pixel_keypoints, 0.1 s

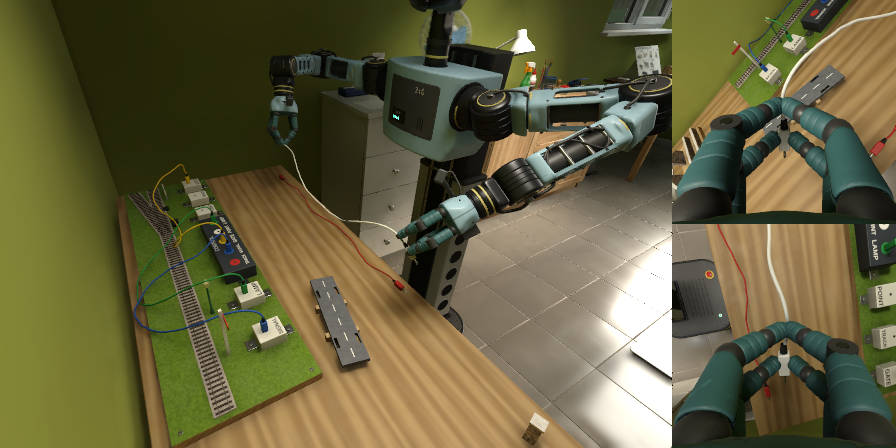R -166 -260 1129, -3 98 18, -93 3 -37, 0, tips 19 -3 131, 19 6 132, -19 11 130, -19 -10 130. L 141 34 693, -85 50 19, 18 -7 98, 0, tips 19 3 131, 19 -6 132, -19 -10 131, -19 11 131. Base. Camera 605, 3 -84 -55

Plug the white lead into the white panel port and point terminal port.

R435319511436373475430372477t500530477i500455459m500459466r500542466 L609478501550520474552521473t500469477i500544459m500543463r500457464
